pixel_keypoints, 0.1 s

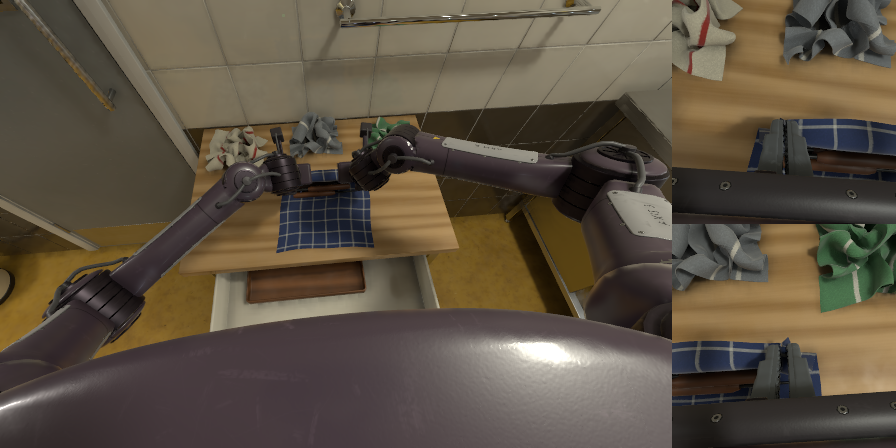R 54 -141 750, -7 -17 98, 99 -9 5, 7. L -120 -128 744, -7 -16 98, 99 -9 5, 2. Base. Camera 787, 0 -47 -88

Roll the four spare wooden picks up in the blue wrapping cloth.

R527435500513430497526427498 L451441500461434497449435497 B500500500
